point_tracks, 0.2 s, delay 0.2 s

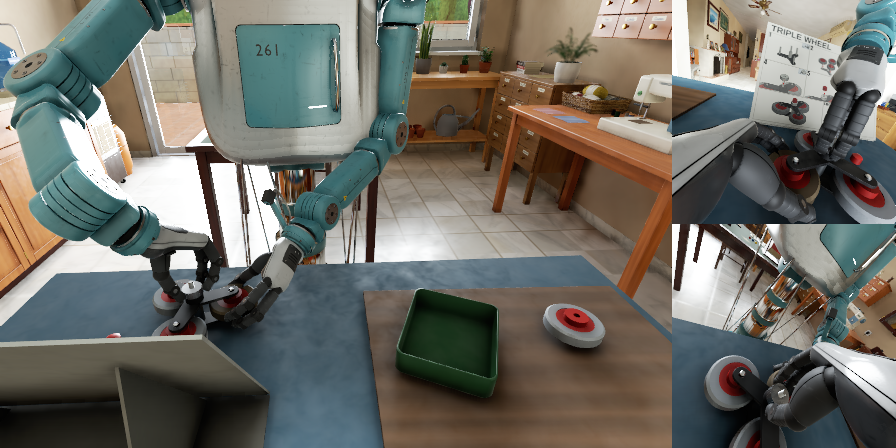R -230 101 575, 1 88 48, 62 -38 69, 26, tips 15 26 124, 24 66 126, 6 67 125. L -171 131 614, -79 60 9, -25 -47 85, 73, tips 16 1 126, 24 -86 126, 7 -88 125. Base. Camera 437, -1 -88 -48
0: (173.8, 220.0, 0.517)
1: (177.5, 293.9, 0.559)
2: (203.1, 279.4, 0.591)
3: (0.015, 0.026, 0.124)
4: (0.024, 0.066, 0.126)
5: (0.006, 0.067, 0.125)
10: (289.5, 258.2, 0.603)
11: (234.0, 283.6, 0.653)
12: (235.0, 319.2, 0.574)
13: (0.016, 0.001, 0.126)
14: (0.024, -0.086, 0.126)
15: (0.007, -0.088, 0.125)
base: (0.000, 0.000, 0.000)

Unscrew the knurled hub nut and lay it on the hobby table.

0: (173.3, 220.0, 0.518)
1: (171.7, 287.6, 0.573)
2: (209.2, 284.9, 0.578)
3: (0.016, 0.020, 0.124)
4: (0.023, 0.074, 0.126)
5: (0.006, 0.073, 0.125)
10: (289.2, 258.2, 0.602)
11: (233.8, 286.1, 0.647)
12: (234.6, 316.0, 0.581)
13: (0.017, -0.026, 0.126)
14: (0.023, -0.073, 0.125)
15: (0.006, -0.075, 0.124)
